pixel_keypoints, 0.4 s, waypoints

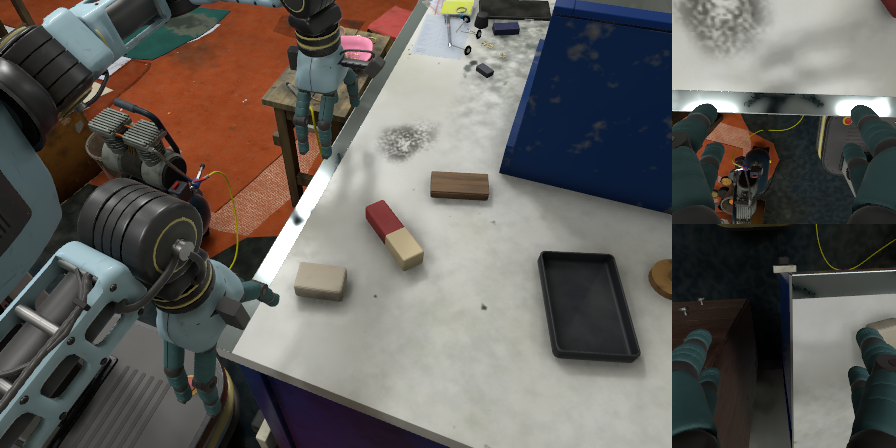R -117 131 576, 13 57 81, 40 -78 48, 112, tips 19 -66 131, 19 66 131, -19 66 131, -19 -66 131. L -9 -159 817, 10 63 77, -36 74 -56, 106, tips 19 61 131, 19 -61 131, -19 -61 131, -19 61 131. Camera 611, -6 -62 -78

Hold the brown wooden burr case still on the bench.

R354639442415740508465569400 L501250468517390464535315459t500496500i500504500m500504500r500496500
